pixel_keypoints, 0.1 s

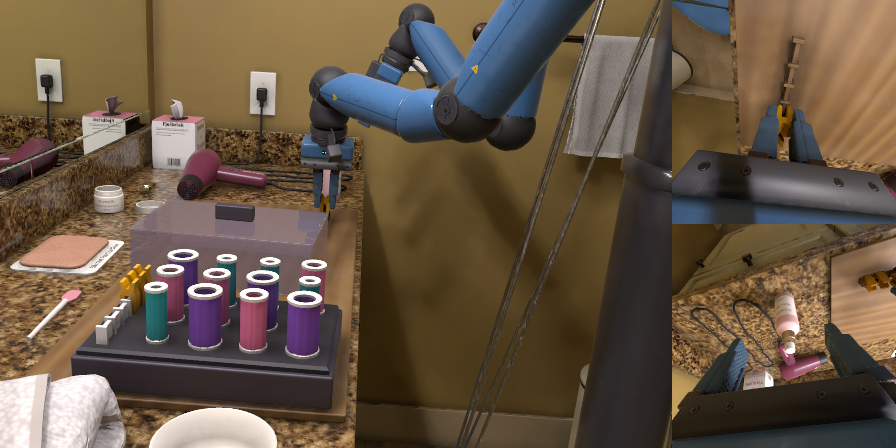R 71 -236 1479, -44 84 32, -16 28 -95, 94. L -21 -47 1302, -5 89 46, -100 -7 3, 18. Base. Camera 399, 6 -95 -29

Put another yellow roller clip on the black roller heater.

R556265500 L489344477479434478494435478 B500500500
